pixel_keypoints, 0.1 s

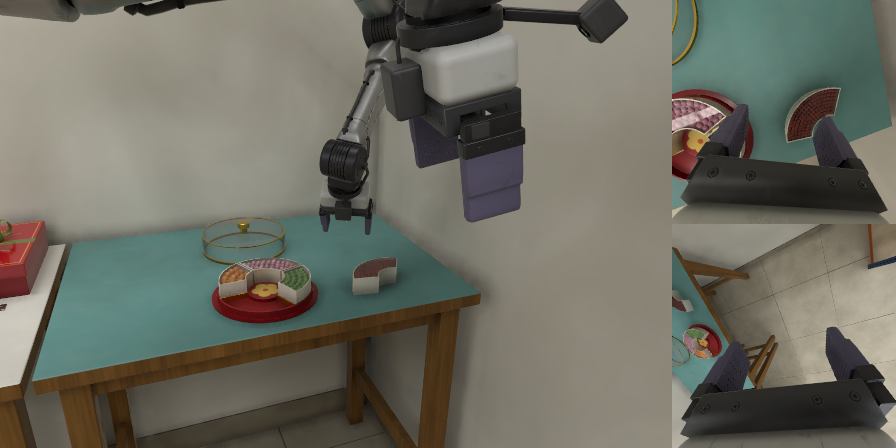R 98 -41 388, 20 85 49, 19 46 -87, 94. L 24 -1 1068, 6 69 72, 99 7 -14, 80. Base. Camera 1317, 1 -94 -35

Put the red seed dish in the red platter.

R609179499 L515441503542507494498498508 B500500500
